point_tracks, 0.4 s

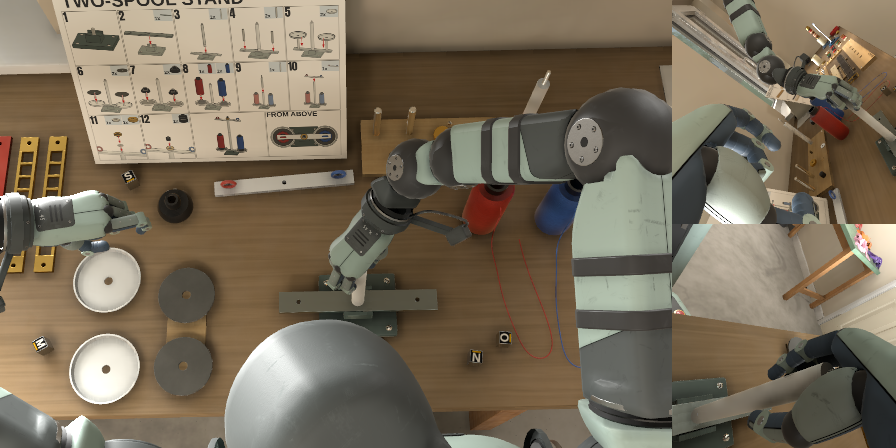R 32 65 1038, 1 34 94, -74 63 -22, 27, tips 13 19 105, 20 59 105, 6 59 105, -8 33 56. L -248 18 914, 42 22 88, -88 35 33, 28, tips 13 -11 90, 13 -67 91, 5 -36 62, -8 -34 55. Base. Camera 1935, -1 -35 -94
0: (360.7, 243.6, 0.925)
1: (371.5, 260.3, 1.043)
2: (345.6, 283.0, 1.032)
3: (0.013, 0.019, 0.105)
4: (0.020, 0.059, 0.105)
5: (0.006, 0.059, 0.105)
6: (-0.008, 0.033, 0.056)
10: (50.8, 214.9, 0.808)
11: (110.4, 244.8, 0.922)
12: (142.0, 231.0, 0.906)
13: (0.013, -0.011, 0.090)
14: (0.013, -0.067, 0.091)
15: (0.005, -0.036, 0.062)
16: (-0.008, -0.034, 0.055)
base: (0.000, 0.000, 0.000)

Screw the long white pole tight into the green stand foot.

0: (360.7, 244.2, 0.925)
1: (359.8, 260.1, 1.044)
2: (357.8, 285.6, 1.032)
3: (0.013, 0.025, 0.105)
4: (0.020, 0.053, 0.105)
5: (0.006, 0.054, 0.105)
6: (-0.008, 0.034, 0.055)
10: (50.5, 215.1, 0.808)
11: (110.2, 244.9, 0.922)
12: (141.7, 231.1, 0.906)
14: (0.013, -0.068, 0.091)
15: (0.005, -0.037, 0.062)
16: (-0.008, -0.034, 0.054)
